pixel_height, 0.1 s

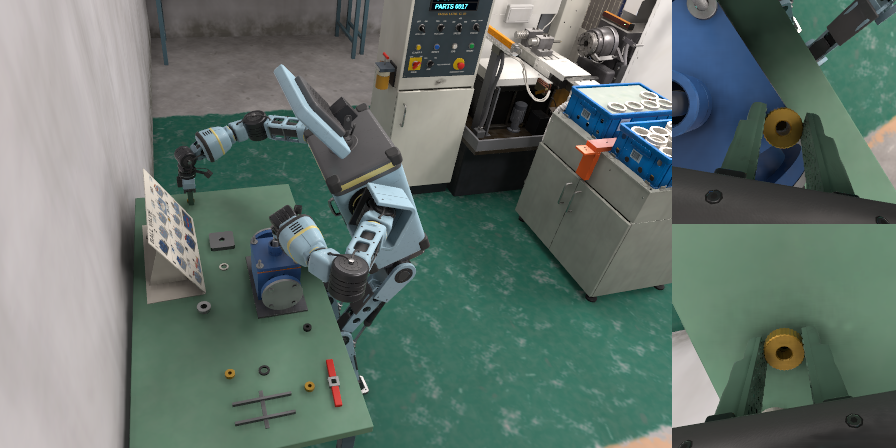R -503 1341 1756, 0 100 0, 27 0 -96, 29. L -37 1159 1274, 19 91 37, 87 1 -49, 28. Base. Camera 1357, 5 63 78, 100 -8 0

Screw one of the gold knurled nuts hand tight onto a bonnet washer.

R190199016500500500471 L297252193500500500472 B500500500
